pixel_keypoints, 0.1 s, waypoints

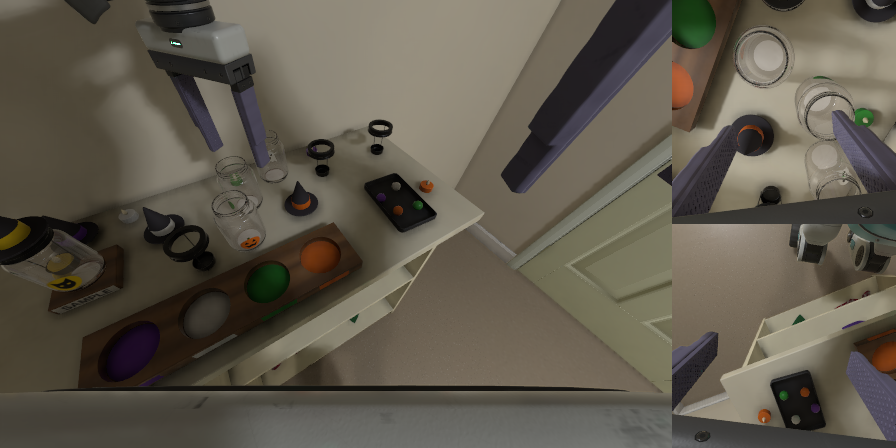R 220 -42 183, 0 61 79, -100 0 0, 128. L -170 -128 386, 0 62 79, -90 -35 27, 94. Base. Head 0 52. Camera 1308, 0 -61 -79

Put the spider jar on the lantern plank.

R928102507853421504676422501 L357282610371375590409404580 B500500500 E500499
